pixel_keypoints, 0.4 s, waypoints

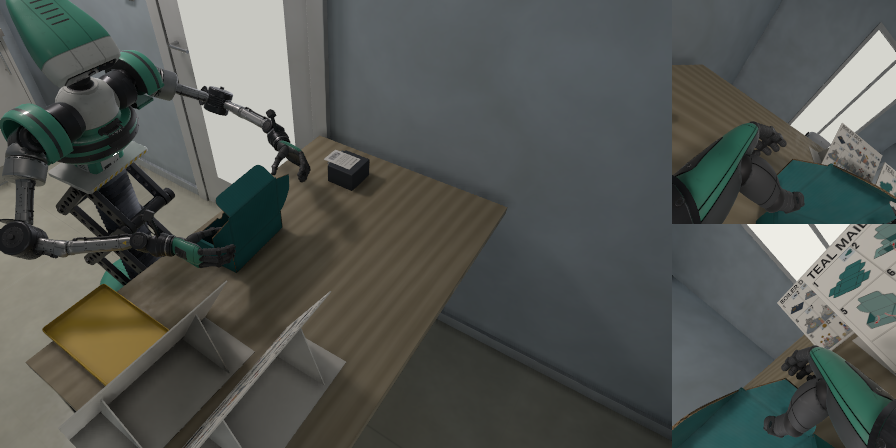R -310 43 1325, 85 -29 45, 53 58 -62, 70, tips 15 4 124, 21 89 125, 4 90 125, -12 90 122, -27 89 109. L -156 -163 1523, -20 82 -53, -98 -12 18, 71, tips 15 -4 125, 21 -90 126, 4 -90 126, -12 -91 122, -27 -92 108. Base. Camera 1931, -1 -73 -69

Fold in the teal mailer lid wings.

R353536514388504511400530516t500500500i500500500m500501500r500500500l499503499 L454396488434433475460436482t500500500i500501500m500501500r500500500l500502501 B500500500
